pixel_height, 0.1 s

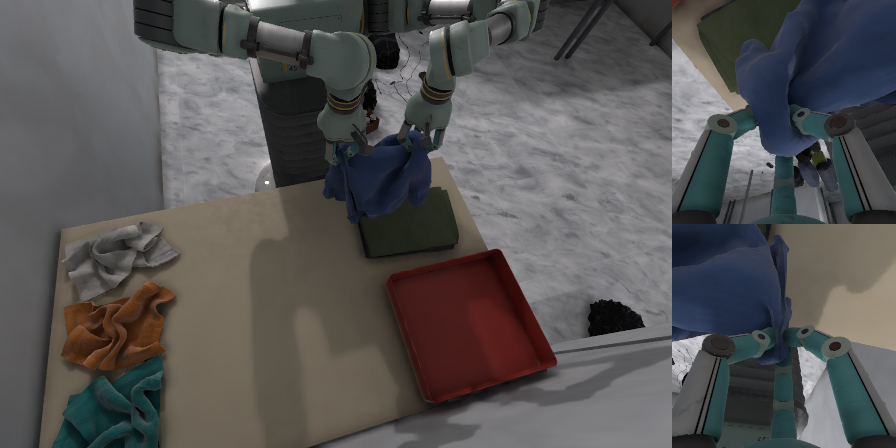R 36 591 462, 0 100 -1, -100 0 3, 4, tips 0 -13 145, 8 2 146, -8 4 146. L 210 592 497, 0 100 0, -95 0 -31, 6, tips 0 9 146, 8 -10 144, -9 -5 146. Base. Camera 897, 4 90 44, 100 -5 0

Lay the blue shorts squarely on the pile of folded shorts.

R339154305500500501521t500522486i469484473m530483473 L415144305500499500518t500474482i476519478m531517473 B500548500
